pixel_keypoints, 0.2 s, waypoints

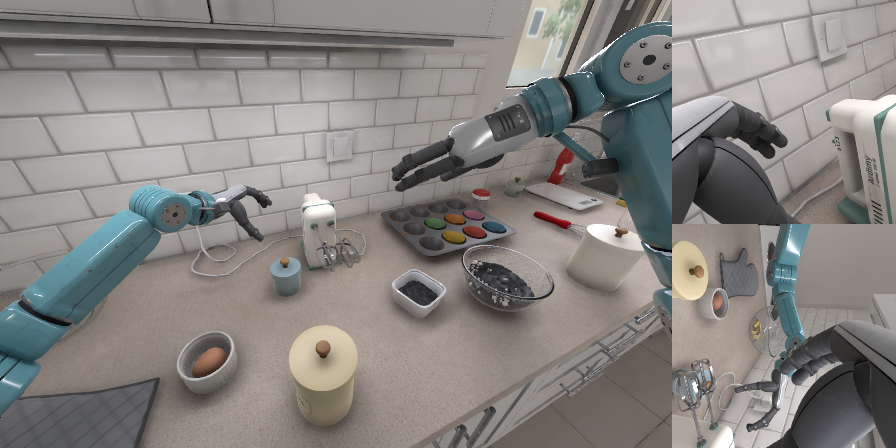R 136 -68 386, -40 29 87, -87 17 -46, 81, tips 15 -1 124, 21 95 126, 4 95 125. L -176 -13 617, 51 51 69, 1 80 -61, 88, tips 15 5 124, 22 -99 125, 4 -98 125. Base. Head 0 31. Camera 467, 0 -85 -52

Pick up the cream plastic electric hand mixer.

R669371472609416489564446483t501498500i501502500m500503500 L390453520435518492436467513t500501500i499499500m500499500 B500500500
